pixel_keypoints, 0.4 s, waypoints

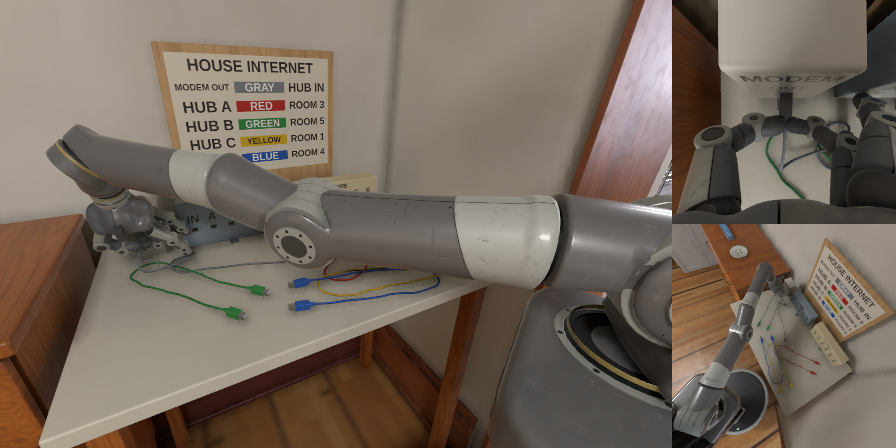R -456 57 727, -18 60 78, 91 -19 36, 0, tips 0 -11 155, 30 97 175, 0 11 159, -30 96 175. Base. Camera 1223, 1 -91 -42

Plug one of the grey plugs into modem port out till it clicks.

R289483506302532506312529506t500515492i500498501m500469481r500498501 B500500499
